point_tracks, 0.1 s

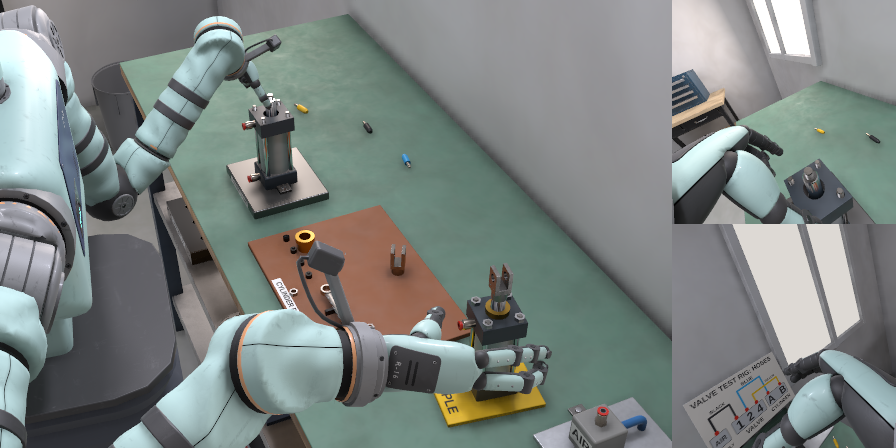R 128 96 798, 57 -16 81, 80 32 -50, 81, tips 13 -10 103, 18 89 104, 3 90 105. L -138 -235 1663, 41 60 68, 38 56 -73, 52, tips 13 4 104, 13 -85 105, 5 -37 63. Base. Camera 1066, -3 -78 -62
0: (414.9, 377.1, 0.702)
1: (434.9, 313.5, 0.824)
2: (539.3, 358.7, 0.773)
3: (0.013, -0.010, 0.103)
4: (0.018, 0.089, 0.104)
5: (0.003, 0.090, 0.105)
10: (224.0, 40.9, 1.581)
11: (264.1, 100.2, 1.636)
12: (251.0, 81.5, 1.689)
13: (0.013, 0.004, 0.104)
14: (0.013, -0.085, 0.105)
15: (0.005, -0.037, 0.063)
base: (0.000, 0.000, 0.000)

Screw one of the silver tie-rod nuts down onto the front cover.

0: (414.5, 377.1, 0.702)
1: (434.7, 313.6, 0.824)
2: (539.1, 358.6, 0.773)
10: (226.7, 50.0, 1.573)
11: (263.2, 109.3, 1.631)
12: (255.8, 93.4, 1.673)
13: (0.013, -0.008, 0.092)
14: (0.013, -0.073, 0.096)
15: (0.005, -0.036, 0.063)
